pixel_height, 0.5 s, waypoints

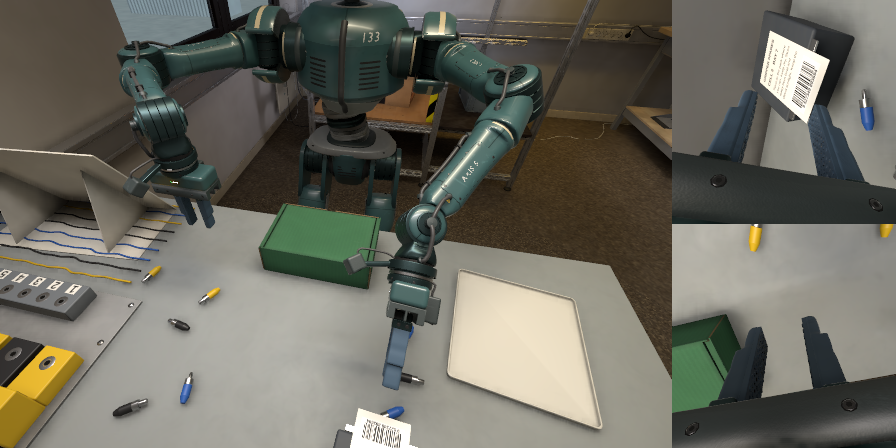R -273 421 472, 1 100 -1, -97 1 24, 30. L 76 438 176, -24 57 -79, 15 82 55, 44. Base. Camera 581, 0 68 74, 100 0 0

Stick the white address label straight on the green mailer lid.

R199218159 L388395085453499514497 B500500500
